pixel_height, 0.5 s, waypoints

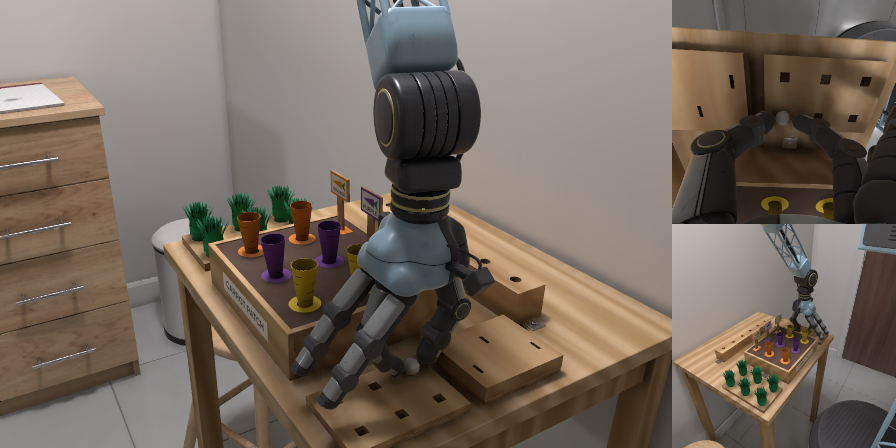R 84 432 590, 0 100 0, -87 0 -50, 21, tips 0 -24 176, 30 123 159, 0 21 177, -30 122 159. Camera 472, 0 42 91, 100 0 0

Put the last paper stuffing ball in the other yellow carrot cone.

R410354038500500500492t500501500i500502498m500493501r500503498
